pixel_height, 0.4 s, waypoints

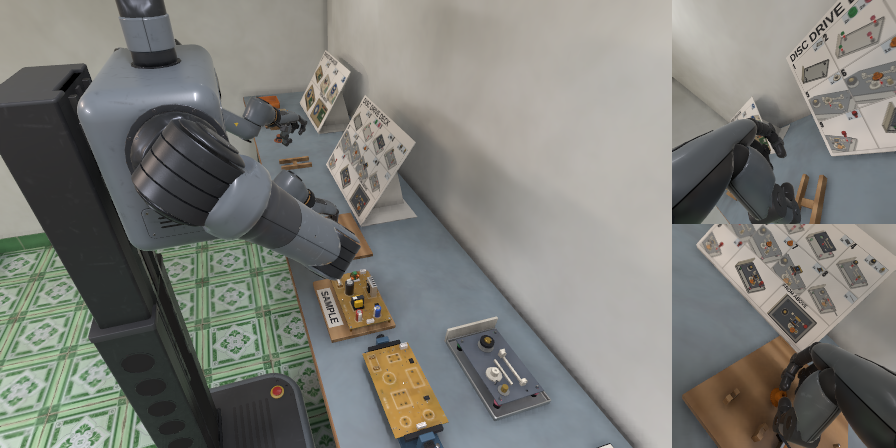R -40 692 904, 1 100 1, 86 -1 51, 0, tips 17 33 107, 25 57 108, 6 44 74, -13 40 66. L -146 564 1274, 11 94 33, -53 33 -78, 20, tips 17 -21 108, 26 -71 109, 6 -44 74, -13 -40 66. Base. Camera 714, 0 60 80, 100 0 0

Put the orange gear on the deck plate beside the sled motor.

R321224040500501499500t501506498i500495498m500500496r500500495 L294137150499501500501t500500500m500499499r500500500 B500500500
